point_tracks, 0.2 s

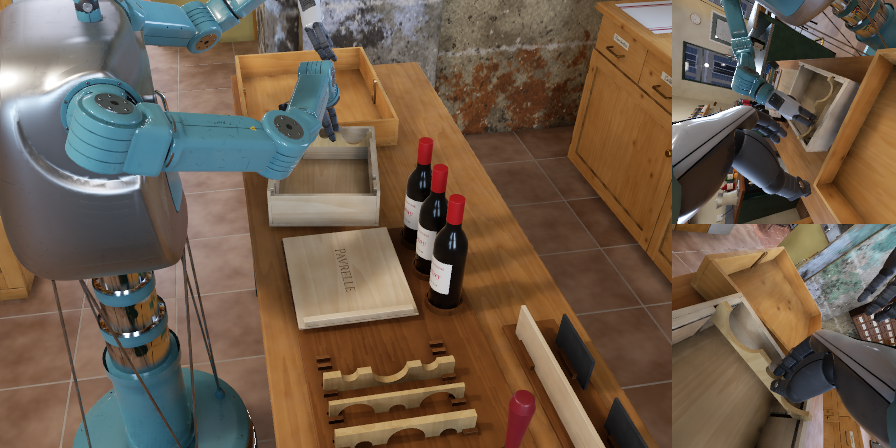R -10 -210 1620, 25 76 60, -4 -61 79, 3, tips 15 38 124, 21 56 125, 5 56 125. L -17 -412 1647, 47 70 54, 0 -61 79, 74, tips 15 -3 125, 21 -91 125, 4 -92 125. Base. Camera 924, 0 -79 -61
0: (317.2, 87.4, 1.548)
1: (331.1, 135.3, 1.611)
2: (330.7, 130.3, 1.629)
3: (0.015, 0.038, 0.124)
4: (0.021, 0.056, 0.125)
5: (0.005, 0.056, 0.125)
10: (302.6, 4.7, 1.583)
11: (327.9, 40.8, 1.684)
12: (327.5, 57.2, 1.610)
13: (0.015, -0.003, 0.125)
14: (0.021, -0.091, 0.125)
15: (0.004, -0.092, 0.125)
base: (0.000, 0.000, 0.000)

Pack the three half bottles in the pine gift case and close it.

0: (317.6, 100.1, 1.549)
1: (331.5, 143.8, 1.625)
2: (331.1, 138.5, 1.639)
3: (0.017, 0.052, 0.119)
4: (0.021, 0.046, 0.121)
5: (0.005, 0.049, 0.122)
10: (302.6, 4.7, 1.583)
11: (328.0, 40.8, 1.684)
12: (327.6, 57.1, 1.610)
13: (0.016, -0.002, 0.125)
